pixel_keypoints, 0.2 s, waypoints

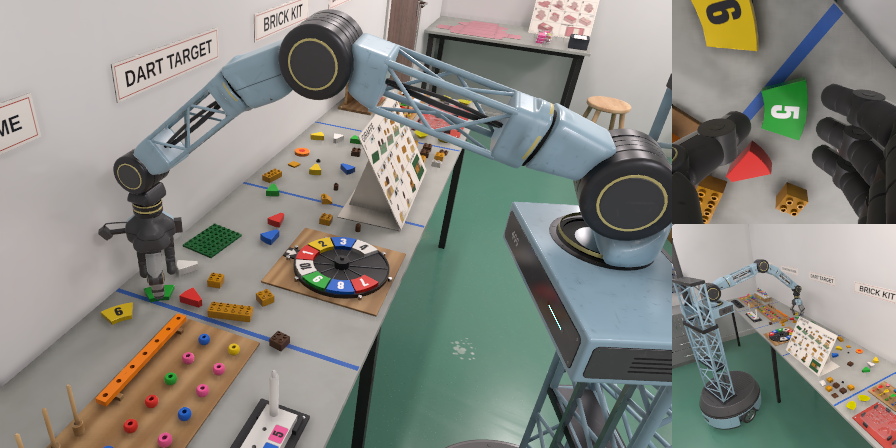R -404 123 1232, -6 85 53, -28 -52 80, 56, tips 0 -41 176, 30 39 178, 0 39 178, -30 39 178. Base. Camera 826, 6 -85 -53

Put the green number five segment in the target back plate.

R316514501323594504322566499t500500500i500500500m500500500r500501500 B500500500
